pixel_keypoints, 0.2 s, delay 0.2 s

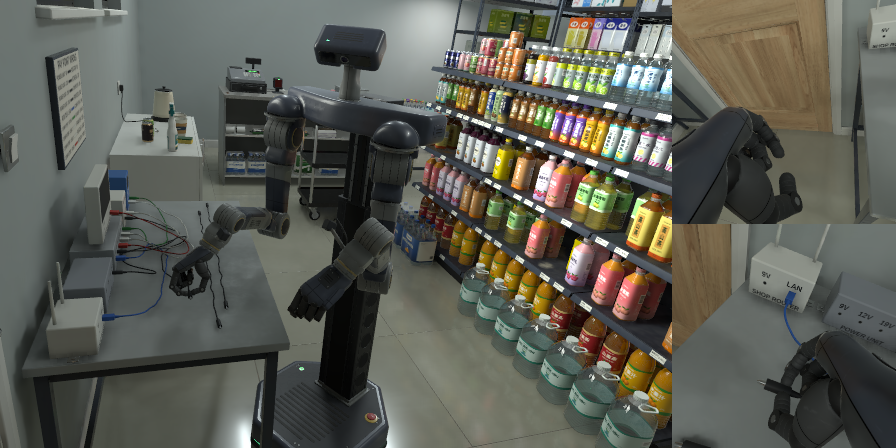R -391 195 1286, 2 100 3, -95 3 -32, 0, tips 18 35 105, 19 56 107, 7 45 62, -10 43 56, -22 41 51. L -74 202 1090, -35 76 55, 66 -22 72, 9, tips 18 -30 106, 18 -64 108, 6 -44 74, -10 -40 66, -21 -40 59. Base. Camera 752, 10 -92 -37

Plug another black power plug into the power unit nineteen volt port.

R348527512347593509342593513t500507497i501493496m500499501r500500500l500500500 L484576500472627502461636498t500501500i500500500m500500500r500500500l499500499 B500500500
